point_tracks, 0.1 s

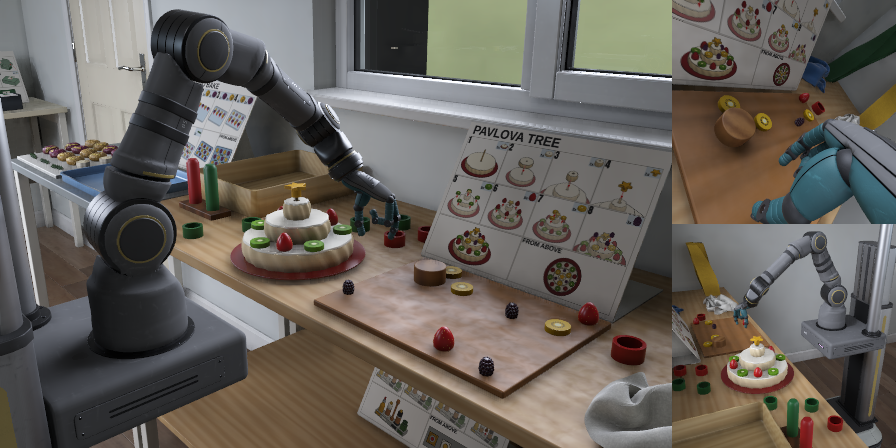R 73 14 1193, 1 95 32, 92 11 -37, 27, tips 13 12 105, 13 67 105, 5 36 62. Base. Camera 515, -1 -95 -32
0: (376.0, 165.4, 1.154)
1: (363.1, 229.2, 1.201)
2: (388.1, 232.3, 1.184)
3: (0.013, 0.012, 0.105)
4: (0.013, 0.067, 0.105)
5: (0.005, 0.036, 0.062)
base: (0.000, 0.000, 0.000)

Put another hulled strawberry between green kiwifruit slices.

0: (393.5, 173.3, 1.098)
1: (377.8, 241.2, 1.138)
2: (404.6, 244.5, 1.122)
3: (0.013, 0.011, 0.105)
5: (0.005, 0.037, 0.062)
